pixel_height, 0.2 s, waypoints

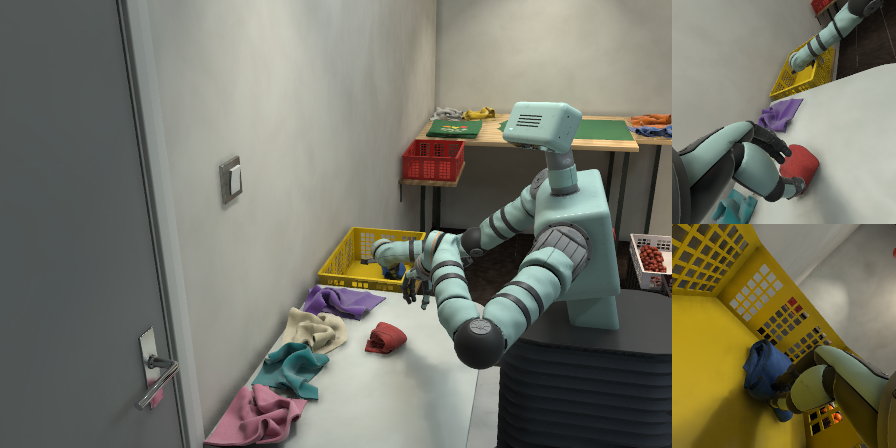R 170 968 2030, 12 95 30, 35 -32 88, 0, tips 10 29 105, 18 40 105, 6 44 107. L 173 745 1390, 1 100 1, 54 0 -84, 29, tips 13 -18 104, 18 -60 105, 3 -60 105. Base. Camera 997, -1 36 93, 100 3 0

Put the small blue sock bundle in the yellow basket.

R395270028501499500499t505526489i498486494m499489494 L417301252500501500501t500501500i500500500m500500500
